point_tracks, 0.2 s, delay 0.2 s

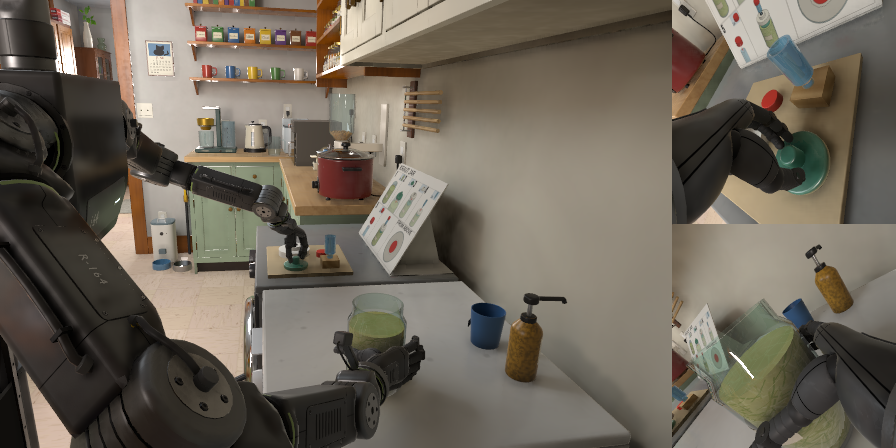R 68 205 760, -23 -9 97, 97 -4 22, 81, tips 13 -29 92, 18 107 92, 3 108 93, -11 108 91, -25 102 73. L -115 95 1271, -2 96 26, -58 20 -79, 31, tips 13 -18 105, 20 -61 105, 5 -62 105, -8 -34 56, -18 -33 50. Base. Camera 1324, 2 -96 -26
0: (401.1, 371.9, 0.643)
1: (346.6, 345.6, 0.748)
2: (402.8, 339.9, 0.771)
3: (0.013, -0.029, 0.092)
4: (0.018, 0.107, 0.092)
5: (0.003, 0.108, 0.093)
6: (-0.011, 0.108, 0.091)
7: (-0.025, 0.102, 0.073)
10: (294.7, 215.5, 1.240)
11: (289.0, 258.6, 1.251)
12: (300.5, 253.9, 1.291)
13: (0.013, -0.018, 0.105)
14: (0.020, -0.061, 0.105)
15: (0.005, -0.062, 0.105)
16: (-0.008, -0.034, 0.056)
17: (-0.018, -0.033, 0.050)
base: (0.000, 0.000, 0.000)

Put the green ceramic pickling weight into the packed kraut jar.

0: (401.0, 371.9, 0.643)
1: (346.5, 345.6, 0.748)
2: (402.7, 339.9, 0.771)
3: (0.013, -0.030, 0.091)
4: (0.018, 0.088, 0.105)
5: (0.003, 0.088, 0.105)
6: (-0.011, 0.087, 0.102)
7: (-0.024, 0.087, 0.087)
10: (294.6, 215.5, 1.240)
11: (290.5, 257.9, 1.257)
12: (298.9, 254.5, 1.286)
13: (0.013, -0.025, 0.105)
14: (0.020, -0.053, 0.105)
15: (0.005, -0.055, 0.105)
17: (-0.018, -0.033, 0.049)
